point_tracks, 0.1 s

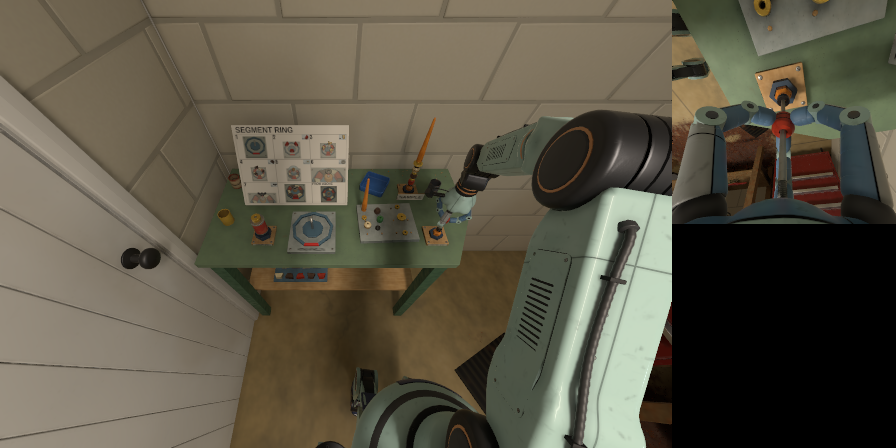R 368 -11 761, 0 57 82, 68 -60 42, 20, tips 0 -18 132, 15 8 132, -16 9 131. Base. Camera 713, 0 -58 -82
0: (459.6, 195.9, 0.662)
1: (440.5, 223.1, 0.752)
2: (446.1, 216.2, 0.769)
3: (0.000, -0.018, 0.132)
4: (0.015, 0.008, 0.132)
5: (-0.016, 0.009, 0.131)
base: (0.000, 0.000, 0.000)

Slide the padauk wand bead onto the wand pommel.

0: (459.4, 196.2, 0.663)
1: (441.4, 222.0, 0.757)
2: (444.9, 217.7, 0.767)
3: (0.000, -0.017, 0.131)
4: (0.011, 0.005, 0.130)
5: (-0.013, 0.006, 0.129)
